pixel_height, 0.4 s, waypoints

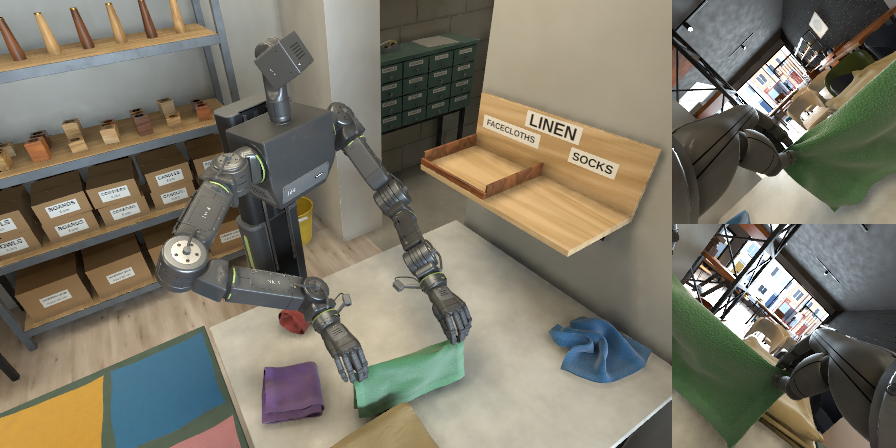R -7 771 516, 29 84 -46, 43 -54 -72, 3, tips 14 36 103, 18 50 106, 3 51 105, -11 44 102, -23 46 92. L 207 773 597, 18 84 -51, -28 54 79, 5, tips 14 -36 103, 18 -53 105, 3 -53 105, -11 -48 102, -23 -50 92. Base. Camera 907, -4 58 81, 100 8 0

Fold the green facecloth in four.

R354371094498500500497t500508497i499491497m500495498r500500500l500500500 L441337093498500500495t500493498i499507498m500502499r500500500
